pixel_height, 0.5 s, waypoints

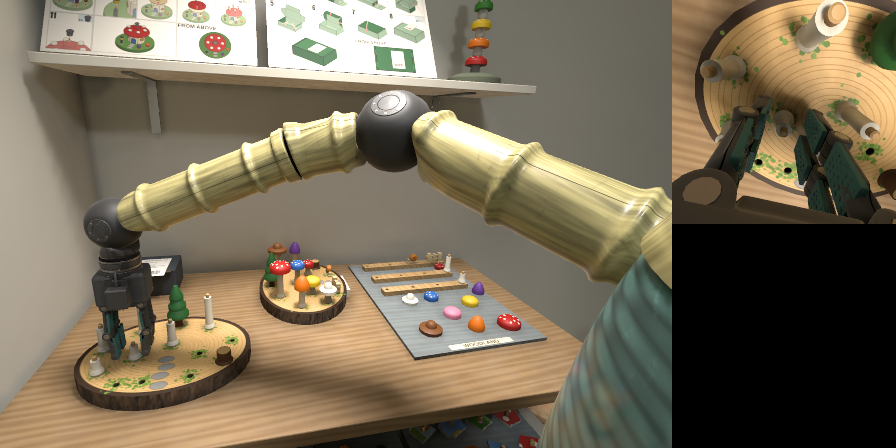R -364 413 563, 0 100 0, 96 0 27, 36. Base. Camera 480, 1 29 96, 100 -4 0

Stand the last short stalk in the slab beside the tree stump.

R152301141500500500500 B500500500
